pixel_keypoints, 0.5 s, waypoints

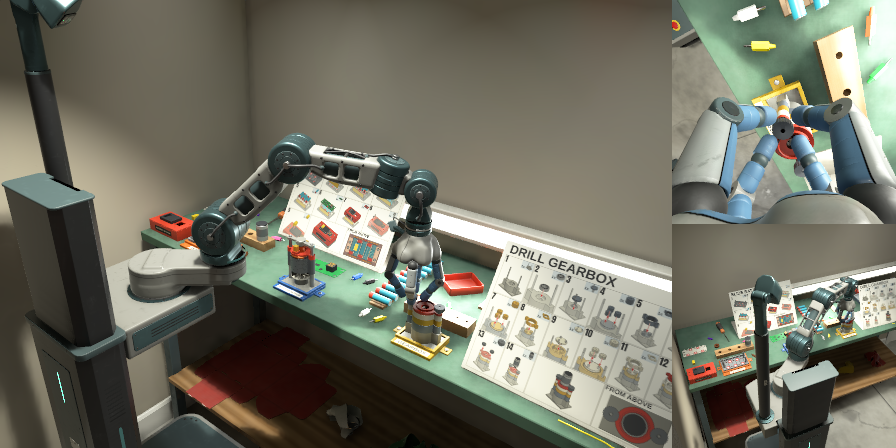R 181 161 1277, -1 91 41, 96 12 -25, 30, tips 0 -24 157, 24 0 157, 0 25 157, -24 0 157. Base. Camera 791, 1 -91 -41

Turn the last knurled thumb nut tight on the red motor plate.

R579534499570607483580596516t500500500i500500500m500500500r501500500 B500500500
